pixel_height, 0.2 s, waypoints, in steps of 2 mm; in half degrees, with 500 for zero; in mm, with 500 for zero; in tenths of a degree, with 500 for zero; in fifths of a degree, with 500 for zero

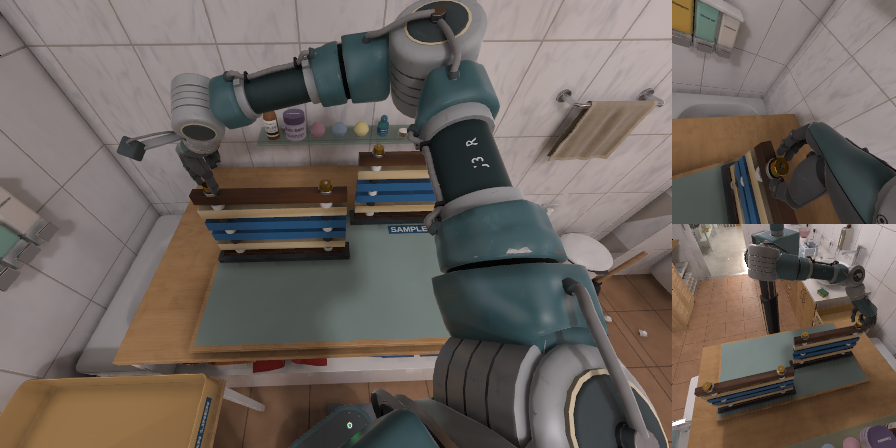R -282 370 429, 1 100 1, -71 0 71, 34, tips 15 22 124, 24 72 126, 7 72 125, -10 40 65, -21 39 59. Base. Head -32 50. Camera 1520, 0 76 65, 100 0 0

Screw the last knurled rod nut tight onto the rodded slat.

R207182575500458501501t500500500i500501500m500500500r500500501l501500500 B500500500 E502500
